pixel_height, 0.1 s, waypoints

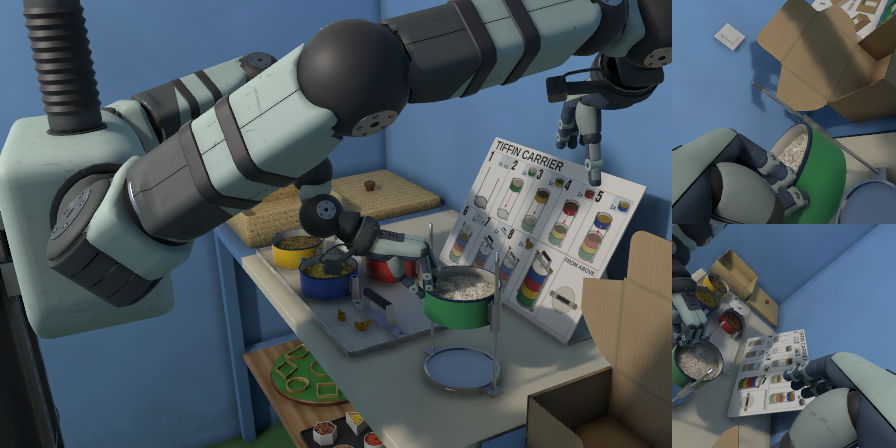R 269 234 765, 0 99 17, -3 -17 99, 81, tips 13 -10 103, 18 89 104, 3 90 105, -11 90 102. L 110 493 957, 39 92 -1, -92 39 11, 0, tips 14 -32 104, 18 -44 106, 6 -41 104, -10 -42 101. Base. Camera 654, -2 36 93, 100 6 0

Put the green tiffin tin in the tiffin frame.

R578157420500501500500 L425306131500500499500t502461474i497526485m498510494r501505497 B500500500
